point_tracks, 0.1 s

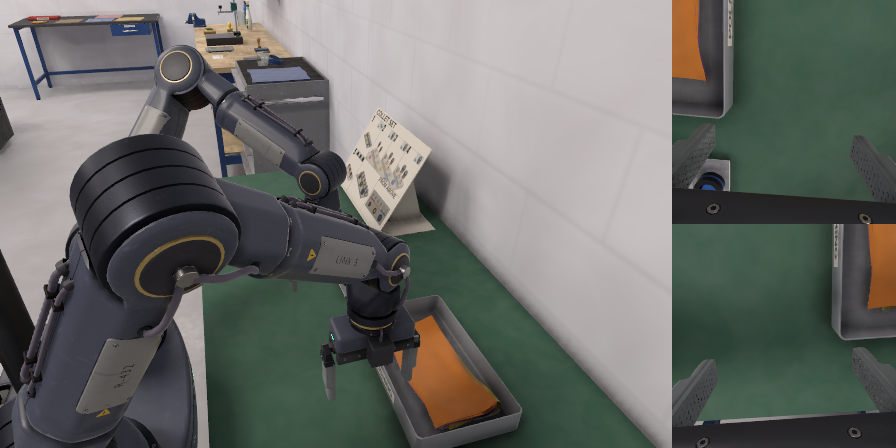R 50 234 693, 1 86 51, 96 -15 24, 110. L -24 107 907, 0 86 51, -96 15 -24, 110. Base. Camera 1596, 0 -86 -51
0: (370.9, 319.1, 0.632)
1: (326.7, 389.9, 0.677)
2: (408.3, 369.7, 0.708)
10: (321.8, 225.3, 0.846)
11: (290.3, 283.7, 0.891)
12: (354.4, 272.1, 0.923)
base: (0.000, 0.000, 0.000)

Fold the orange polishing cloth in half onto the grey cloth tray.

0: (369.0, 318.5, 0.631)
1: (324.6, 389.5, 0.676)
2: (406.4, 369.4, 0.708)
10: (320.3, 224.8, 0.845)
11: (288.6, 283.2, 0.890)
12: (352.9, 271.9, 0.922)
